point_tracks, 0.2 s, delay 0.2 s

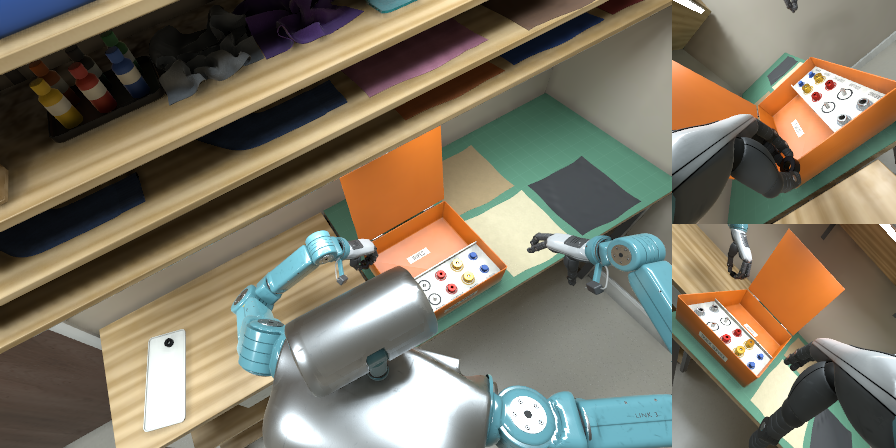R 536 100 938, 16 54 83, -55 -65 53, 96, tips 15 -12 123, 21 106 124, 4 106 125. L 87 120 1134, 15 54 83, -82 54 -20, 20, tips 15 -29 124, 22 -64 125, 4 -63 125. Base. Camera 1178, -16 -54 -83
0: (567.7, 238.7, 0.838)
1: (571.1, 280.1, 0.907)
2: (531.5, 247.1, 0.968)
3: (0.015, -0.012, 0.123)
4: (0.021, 0.106, 0.124)
5: (0.004, 0.106, 0.125)
10: (359.9, 242.9, 1.035)
11: (358.5, 266.5, 1.130)
12: (369.0, 259.1, 1.138)
13: (0.015, -0.029, 0.124)
14: (0.022, -0.064, 0.125)
15: (0.004, -0.063, 0.125)
base: (0.000, 0.000, 0.000)

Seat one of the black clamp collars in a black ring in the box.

0: (567.9, 238.8, 0.838)
1: (571.1, 280.2, 0.907)
2: (531.6, 247.1, 0.968)
10: (395.9, 248.7, 1.010)
11: (393.0, 270.4, 1.108)
12: (400.3, 266.5, 1.111)
13: (0.016, -0.047, 0.119)
14: (0.021, -0.053, 0.122)
15: (0.004, -0.057, 0.123)
